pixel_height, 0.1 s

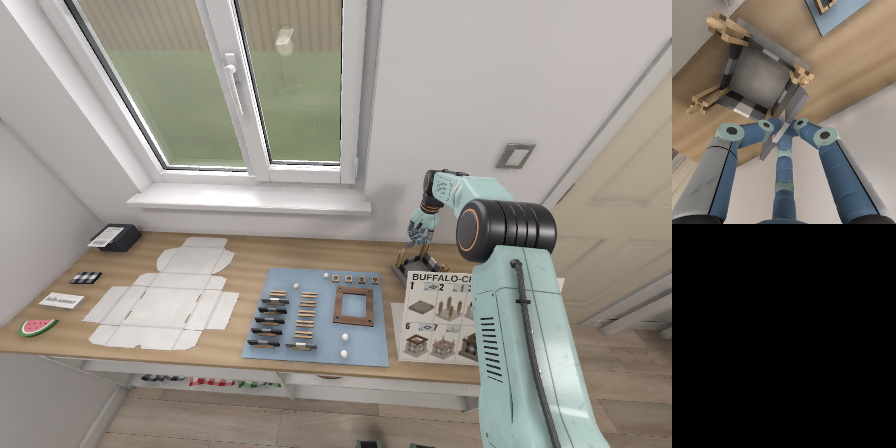R 307 622 573, 0 100 0, -37 0 93, 0, tips 0 -12 145, 4 4 145, -5 4 145. Base. Camera 790, 0 69 73, 100 0 0

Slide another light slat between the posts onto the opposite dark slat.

R417238168501500500550t500534473i463477452m539477455 B500500500
